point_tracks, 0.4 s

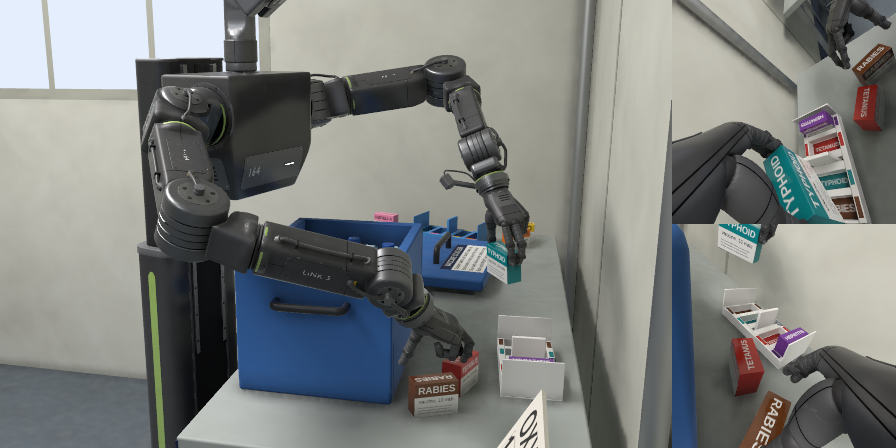R 157 214 1201, -7 84 54, 98 -5 20, 81, tips 12 -10 103, 20 89 104, 6 89 105, -9 34 56, -18 33 50. L 314 53 1397, 11 94 33, -32 -28 90, 69, tips 13 1 104, 20 -81 106, 5 -81 105, -9 -35 47, -18 -35 43. Base. Camera 580, 0 -97 -23
0: (443.3, 297.4, 1.136)
1: (402.4, 358.5, 1.191)
2: (461.8, 353.0, 1.212)
3: (0.012, -0.010, 0.103)
4: (0.020, 0.089, 0.104)
5: (0.006, 0.089, 0.105)
6: (-0.009, 0.034, 0.056)
7: (-0.018, 0.033, 0.050)
10: (500.3, 190.3, 1.358)
11: (490.4, 244.0, 1.438)
12: (515.5, 259.0, 1.357)
13: (0.013, 0.001, 0.104)
14: (0.020, -0.081, 0.106)
15: (0.005, -0.081, 0.105)
16: (-0.009, -0.035, 0.047)
17: (-0.018, -0.035, 0.043)
base: (0.000, 0.000, 0.000)

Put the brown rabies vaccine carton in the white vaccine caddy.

5: (0.006, 0.090, 0.105)
6: (-0.009, 0.034, 0.055)
10: (519.3, 195.4, 1.322)
11: (502.4, 251.0, 1.395)
12: (535.2, 262.5, 1.341)
13: (0.013, -0.012, 0.105)
14: (0.020, -0.076, 0.106)
15: (0.005, -0.073, 0.106)
16: (-0.009, -0.035, 0.048)
